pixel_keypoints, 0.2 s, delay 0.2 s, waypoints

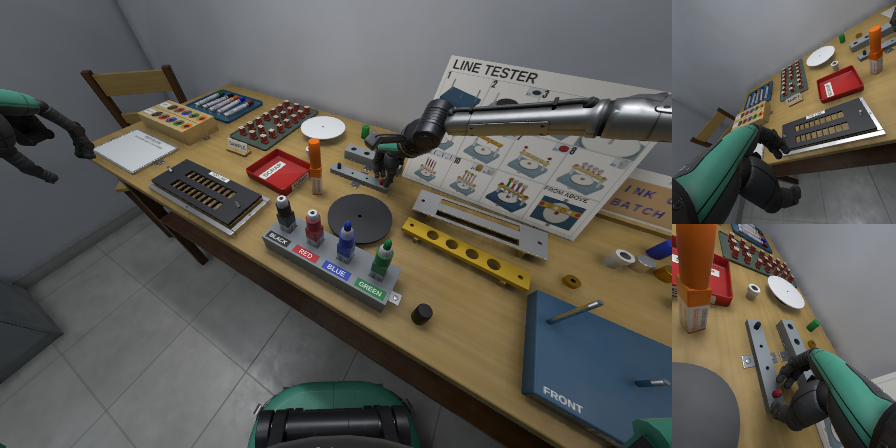R 127 -123 602, -1 64 77, -25 -75 62, 26, tips 15 26 124, 24 67 125, 6 67 125, -10 40 66, -22 39 60. L -438 -100 363, 0 63 78, -17 77 -62, 47, tips 15 -15 124, 23 -77 125, 6 -78 125, -10 -40 66, -21 -39 59. Base. Camera 427, 1 -63 -78

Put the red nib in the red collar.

R555372509548440512543426503t500506500i500495500m500495500r500500500l501500499 L142282500210428496250388504t500500500i500500500m500500500r500500499l500500500 B500500501
